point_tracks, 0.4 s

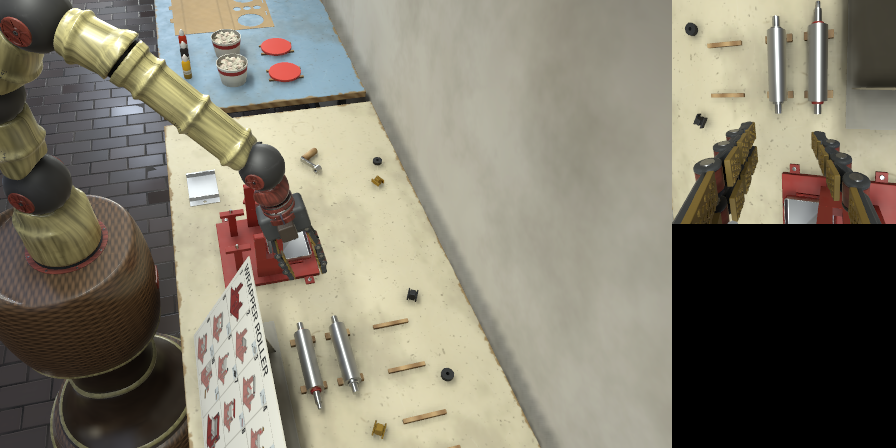R -66 88 1176, 23 68 70, -94 34 -1, 56. Base. Camera 1176, 4 -67 -74
0: (287.0, 226.4, 1.092)
1: (320.6, 258.6, 1.176)
2: (286.8, 270.8, 1.176)
base: (0.000, 0.000, 0.000)

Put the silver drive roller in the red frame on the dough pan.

0: (317.6, 281.6, 1.087)
1: (326.6, 311.4, 1.188)
2: (291.9, 316.1, 1.166)
